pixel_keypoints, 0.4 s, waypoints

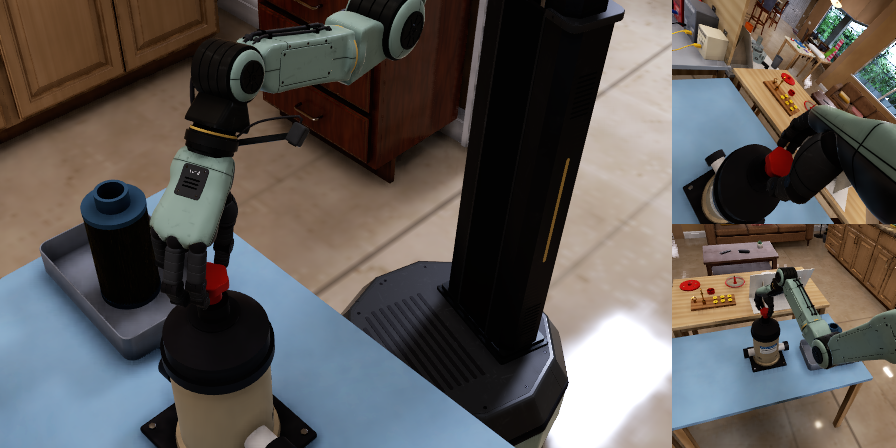R -163 67 1120, -2 73 68, -38 62 -68, 51, tips 19 21 149, 31 91 150, 9 91 150, -13 49 80. Camera 1155, 1 -74 -67

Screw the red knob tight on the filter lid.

R362473501370547503373609498t500499500i500501500r500500499
